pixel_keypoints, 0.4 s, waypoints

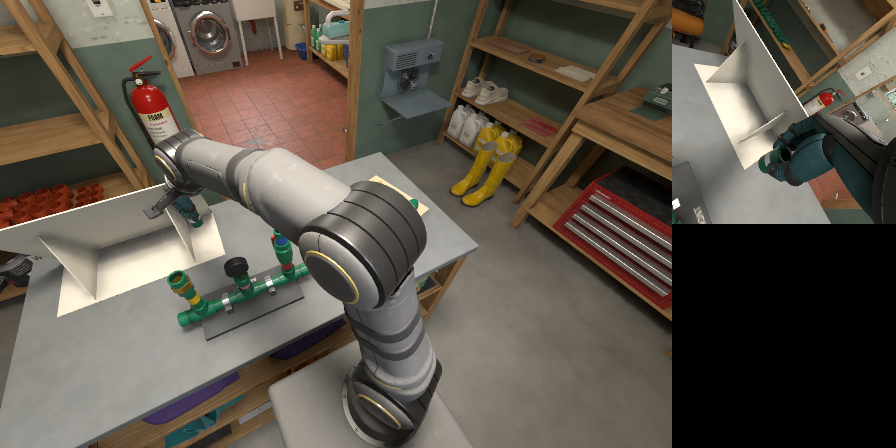R -304 -21 592, 0 65 76, -75 -50 44, 17, tips 13 25 104, 21 53 105, 5 55 105. Base. Camera 1511, 0 -66 -75

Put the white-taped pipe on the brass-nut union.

R289470345328544373322534366t502517494i497490497m500493497 B500500500
